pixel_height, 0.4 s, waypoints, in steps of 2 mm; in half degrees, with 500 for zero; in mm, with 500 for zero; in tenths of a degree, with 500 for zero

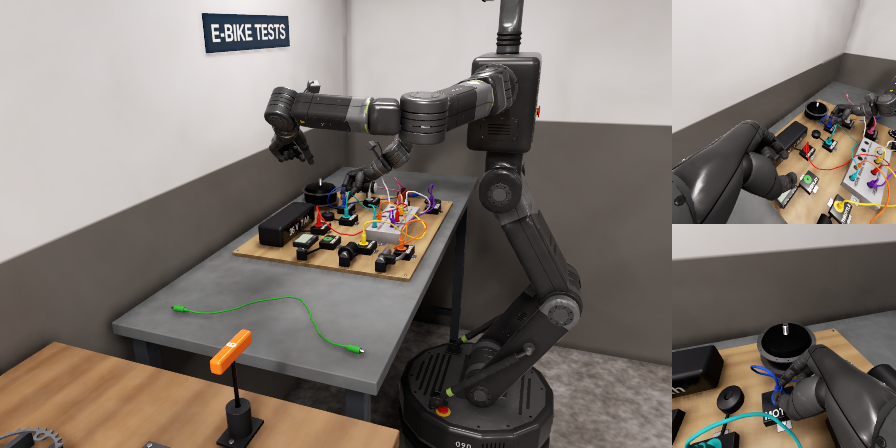R 21 536 1688, -50 77 -39, -62 0 78, 0, tips 16 36 124, 16 57 126, 7 45 63, -10 43 56, -22 42 51. L -85 307 1291, 45 82 36, 62 0 -78, 11, tips 15 -29 125, 15 -66 126, 6 -43 74, -10 -40 66, -22 -39 59. Base. Camera 1421, -1 35 94, 100 2 0

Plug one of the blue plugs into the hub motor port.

R345198438500500499500t503529487i506470484m500500500r500500500l501498502 L304158557500500500501t500501500i500500500m500500500r500500500l500500500 B500500500
